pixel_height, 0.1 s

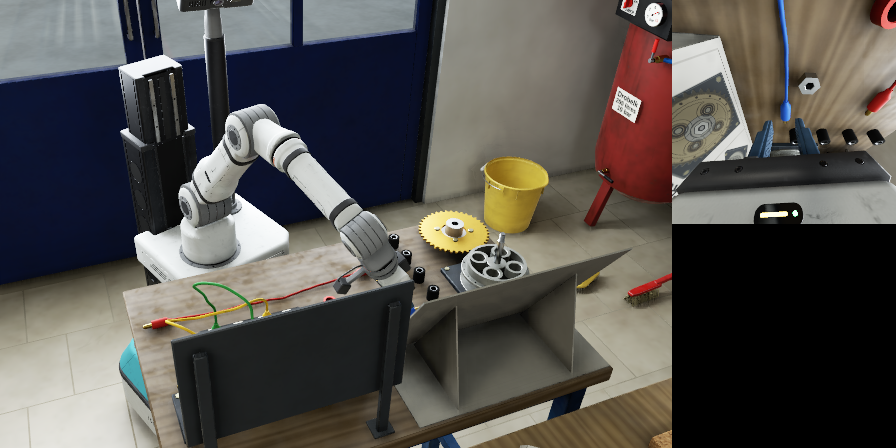R 163 972 1082, 40 89 23, -51 1 86, 31. Base. Camera 1030, 2 59 81, 100 -3 0

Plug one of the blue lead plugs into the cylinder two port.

R403298052505504491500 B500500500
